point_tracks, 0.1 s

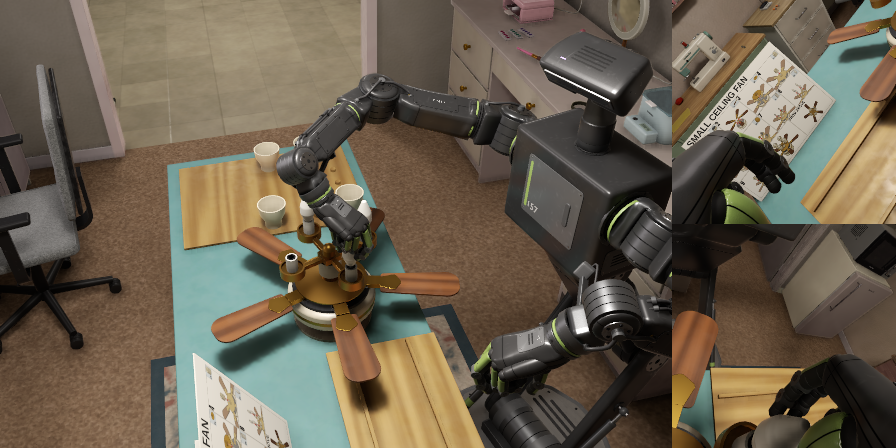R 31 55 1432, 3 77 63, 90 26 -36, 26, tips 15 25 124, 24 66 125, 6 66 125, -10 40 61, -21 40 55. L 265 245 1037, 3 77 63, 98 9 -16, 48, tips 15 -15 124, 24 -78 125, 6 -79 126, -9 -40 66, -22 -39 60. Base. Camera 1220, -4 -78 -63
0: (348.7, 203.9, 1.356)
1: (339.9, 246.1, 1.441)
2: (359.7, 252.0, 1.424)
3: (0.015, 0.025, 0.124)
4: (0.024, 0.066, 0.125)
5: (0.006, 0.066, 0.125)
6: (-0.010, 0.040, 0.061)
7: (-0.021, 0.040, 0.055)
10: (520.1, 330.7, 0.962)
11: (532.3, 386.5, 1.032)
12: (486.3, 380.9, 1.043)
13: (0.015, -0.015, 0.124)
14: (0.024, -0.078, 0.125)
15: (0.006, -0.079, 0.126)
16: (-0.009, -0.040, 0.066)
17: (-0.022, -0.039, 0.060)
base: (0.000, 0.000, 0.000)

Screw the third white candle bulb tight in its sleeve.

0: (348.3, 203.9, 1.356)
1: (344.8, 245.4, 1.441)
2: (354.2, 252.9, 1.422)
3: (0.017, 0.046, 0.118)
4: (0.022, 0.056, 0.122)
5: (0.006, 0.057, 0.122)
6: (-0.010, 0.040, 0.059)
7: (-0.021, 0.040, 0.053)
10: (520.2, 330.8, 0.961)
11: (532.4, 386.7, 1.032)
12: (486.3, 381.0, 1.043)
13: (0.015, -0.014, 0.124)
17: (-0.021, -0.039, 0.059)
